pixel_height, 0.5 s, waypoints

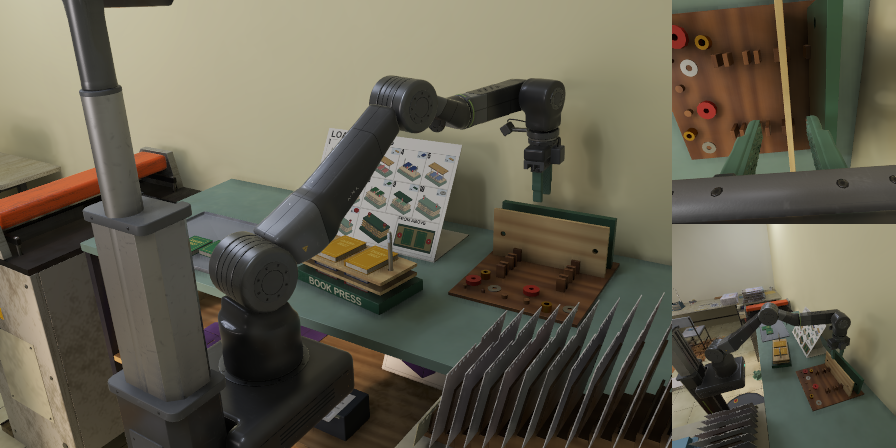R 438 568 1470, 4 100 1, 58 -3 81, 42. Base. Camera 760, -3 39 92, 100 7 0

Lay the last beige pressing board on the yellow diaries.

R549216134499500504500 B500500500
